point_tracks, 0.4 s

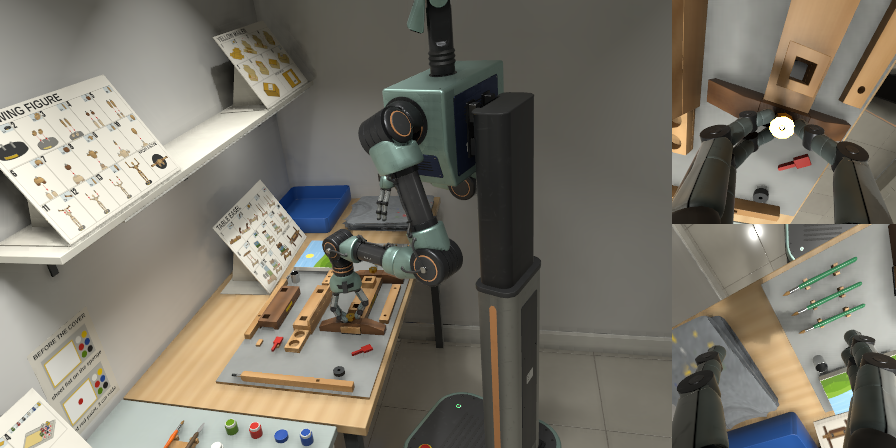R 208 -57 2006, 15 89 42, -63 42 -65, 126, tips 0 -75 146, 12 74 147, -12 74 147. L 44 266 1612, 15 90 42, 99 -13 -9, 19, tips 0 18 145, 12 -18 146, -12 -17 146. Base. Camera 992, -15 -89 -42
0: (388.6, 176.6, 1.955)
1: (403.2, 199.5, 2.053)
2: (380.6, 215.5, 1.958)
3: (0.000, -0.075, 0.146)
4: (0.012, 0.074, 0.147)
5: (-0.012, 0.074, 0.147)
10: (344.0, 279.1, 1.562)
11: (356.6, 313.4, 1.610)
12: (343.4, 314.8, 1.614)
13: (0.000, 0.018, 0.145)
14: (0.012, -0.018, 0.146)
15: (-0.012, -0.017, 0.146)
base: (0.000, 0.000, 0.000)

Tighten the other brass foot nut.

10: (343.9, 279.3, 1.561)
11: (352.3, 316.0, 1.601)
12: (347.3, 312.7, 1.620)
13: (0.000, 0.016, 0.144)
14: (0.012, -0.016, 0.145)
15: (-0.012, -0.016, 0.146)
